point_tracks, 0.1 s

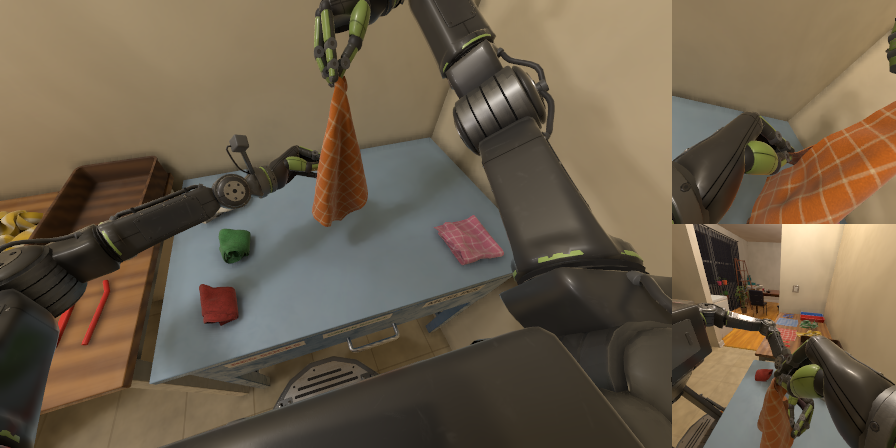R 2 -237 367, -12 97 23, -96 -5 -28, 0, tips 15 47 123, 22 52 126, 3 47 125, -13 47 122, -28 49 109. L -18 -140 542, 99 7 15, 4 78 -62, 0, tips 14 -45 124, 22 -51 126, 3 -45 124, -12 -47 122, -28 -49 110. Base. Head -15 52. Camera 1374, 0 -61 -79
0: (345.9, -17.9, 0.339)
1: (342.0, 75.0, 0.370)
2: (329.9, 72.0, 0.364)
3: (0.015, 0.047, 0.123)
4: (0.022, 0.052, 0.126)
5: (0.003, 0.047, 0.125)
6: (-0.013, 0.047, 0.122)
7: (-0.028, 0.049, 0.109)
10: (274.9, 157.2, 0.524)
11: (327.6, 165.6, 0.536)
12: (327.4, 160.3, 0.548)
13: (0.014, -0.045, 0.124)
14: (0.022, -0.051, 0.126)
15: (0.003, -0.045, 0.124)
16: (-0.012, -0.047, 0.122)
17: (-0.028, -0.049, 0.110)
base: (0.000, 0.000, 0.000)
head: (-0.263, 0.909)

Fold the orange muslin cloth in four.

0: (349.1, -15.5, 0.342)
1: (345.1, 76.7, 0.373)
2: (333.1, 73.9, 0.368)
3: (0.021, 0.086, 0.098)
4: (0.018, 0.026, 0.113)
5: (0.006, 0.035, 0.118)
10: (271.0, 153.2, 0.515)
11: (324.2, 164.7, 0.531)
12: (324.2, 159.3, 0.543)
13: (0.022, -0.086, 0.098)
14: (0.018, -0.024, 0.112)
15: (0.006, -0.036, 0.118)
17: (-0.028, -0.050, 0.110)
head: (-0.265, 0.909)
